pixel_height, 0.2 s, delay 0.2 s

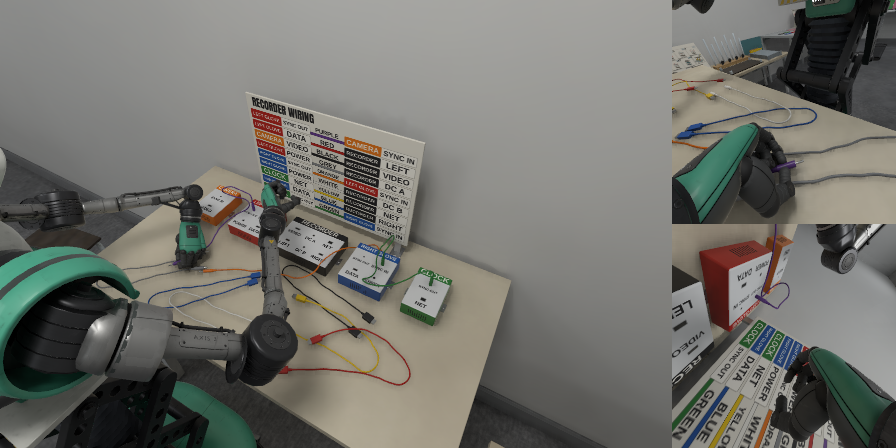R -137 729 864, 60 18 78, -80 0 61, 10, tips 17 29 107, 18 65 108, 7 44 74, -10 40 66, -22 40 59. L -485 910 748, -43 88 -23, -46 0 89, 0, tips 18 -35 106, 19 -55 108, 7 -44 72, -10 -40 64, -21 -39 58. Base. Camera 917, -1 70 71, 100 1 0

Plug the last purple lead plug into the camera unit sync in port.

R290192188500500500501t500499500i500500500m500500500r500500500l500500499 L177260026500500500500t500497498i500504498m500500495r500500497l501500497 B500500500
